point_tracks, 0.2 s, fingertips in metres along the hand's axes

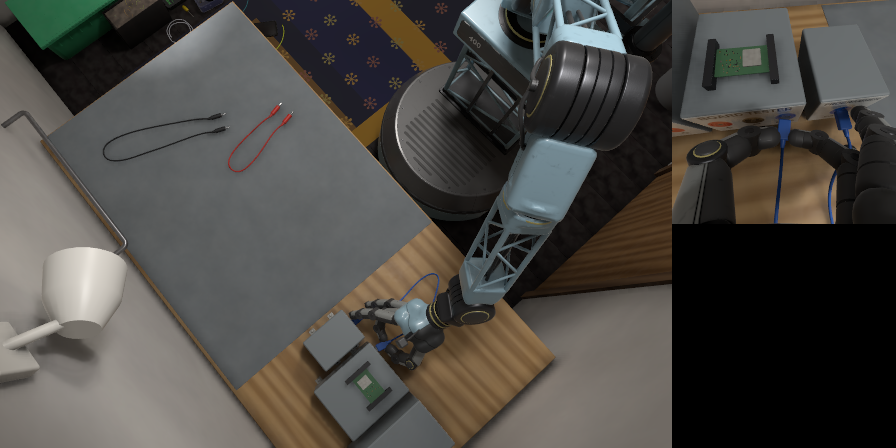R 116 285 1122, -54 50 67, -52 -83 20, 9, tips 0 -17 160, 30 96 176, 0 15 160, -30 97 176. Camera 1207, 0 -20 -98
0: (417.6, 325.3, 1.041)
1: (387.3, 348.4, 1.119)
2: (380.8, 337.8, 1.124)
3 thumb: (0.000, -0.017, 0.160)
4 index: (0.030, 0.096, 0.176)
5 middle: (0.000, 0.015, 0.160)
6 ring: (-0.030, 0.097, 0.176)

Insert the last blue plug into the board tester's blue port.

0: (416.8, 325.1, 1.041)
1: (385.8, 346.9, 1.120)
2: (381.2, 339.5, 1.124)
3 thumb: (0.000, -0.020, 0.157)
4 index: (0.030, 0.113, 0.167)
5 middle: (0.000, 0.015, 0.157)
6 ring: (-0.030, 0.116, 0.165)
